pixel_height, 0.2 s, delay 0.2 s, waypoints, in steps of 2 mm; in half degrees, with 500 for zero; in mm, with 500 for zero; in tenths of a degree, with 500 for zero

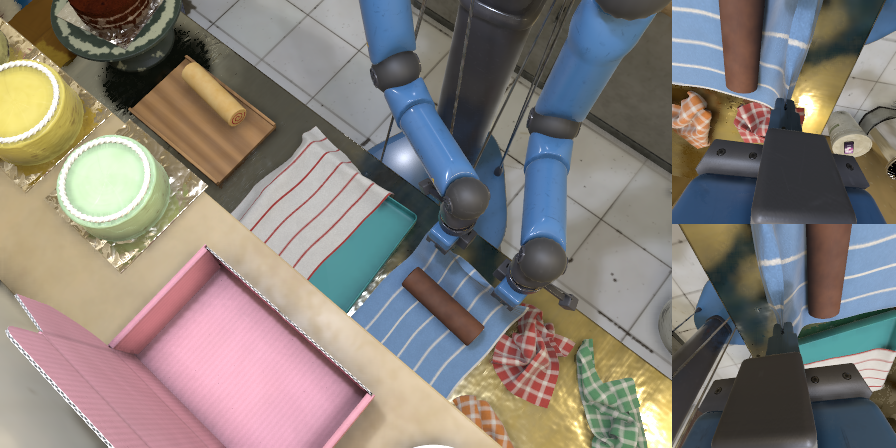R 163 1157 351, -7 100 -7, -68 -10 -72, 3. L 278 1156 239, -7 100 -6, 68 9 72, 2. Base. Camera 2078, -5 94 33, 100 5 0

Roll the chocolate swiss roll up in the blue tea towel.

R432254468500500500497 L494306468500500500503 B500500500
